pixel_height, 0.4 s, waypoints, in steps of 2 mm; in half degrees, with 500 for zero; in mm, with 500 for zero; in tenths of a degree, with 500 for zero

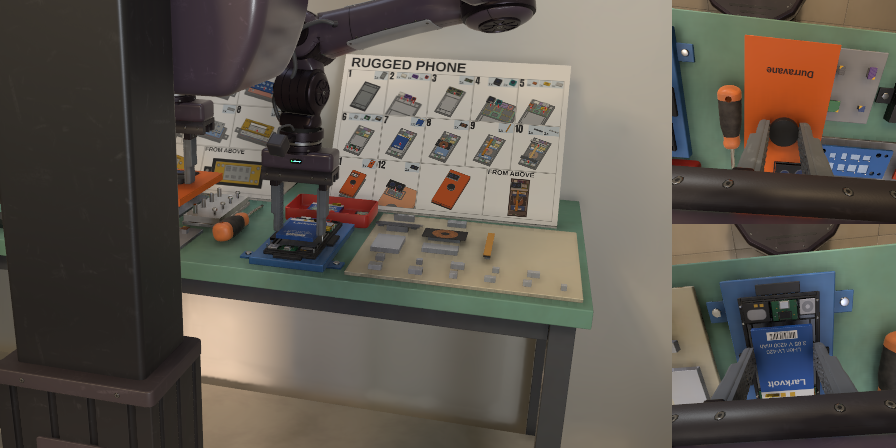R -47 388 1163, 0 100 0, -97 0 25, 58. L -246 330 1231, 0 100 0, -97 0 24, 28. Base. Camera 1283, 1 31 95, 100 -2 0

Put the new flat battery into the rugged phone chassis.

R299231442500500500490 L177174476500500500472 B500500500
